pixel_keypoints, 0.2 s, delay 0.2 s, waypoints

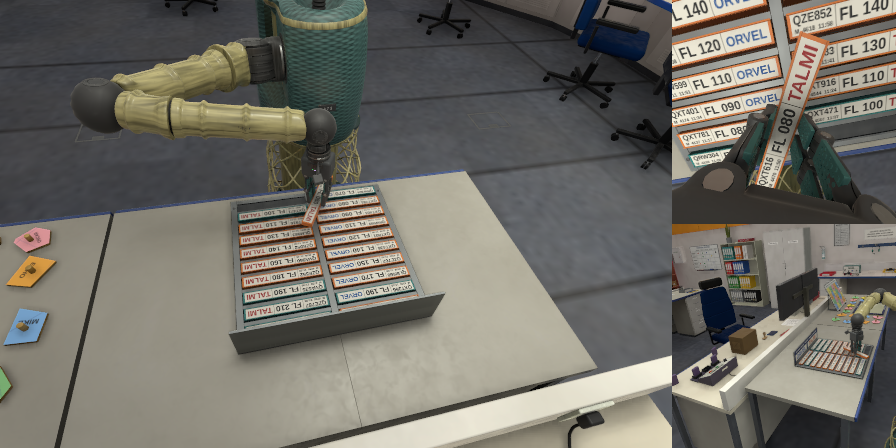R -52 -85 1019, -4 64 76, -96 -23 14, 29. Base. Camera 817, 5 -64 -77

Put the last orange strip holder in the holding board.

R462403504467455501457446508 B500500500
